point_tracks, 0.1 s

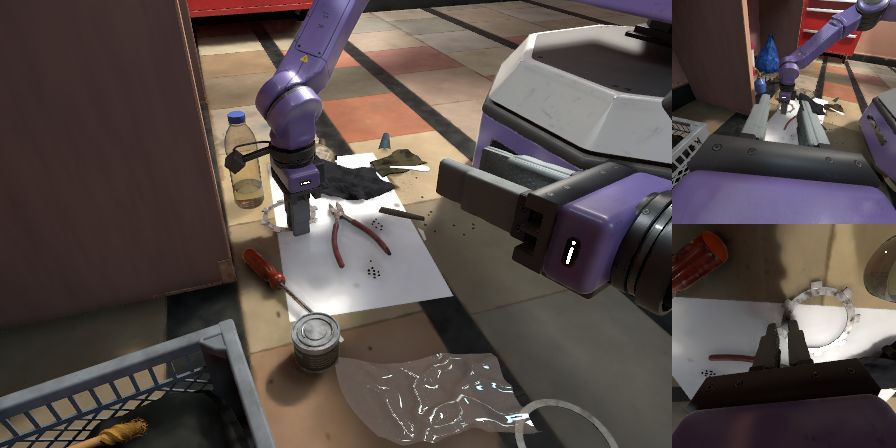R -64 -1 736, 1 80 60, -42 -54 73, 16. L 111 -40 345, -57 -40 72, 82 -27 50, 40. Camera 454, -1 -80 -60
0: (292.4, 160.0, 0.664)
1: (301.1, 228.4, 0.723)
2: (293.4, 216.9, 0.749)
10: (634.1, 236.7, 0.259)
11: (497.5, 165.0, 0.360)
12: (447.9, 180.9, 0.330)

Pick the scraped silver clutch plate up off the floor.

0: (286.8, 165.4, 0.651)
1: (294.6, 234.4, 0.711)
2: (290.0, 222.8, 0.736)
10: (634.2, 236.2, 0.260)
11: (497.6, 164.7, 0.360)
12: (448.0, 180.5, 0.330)
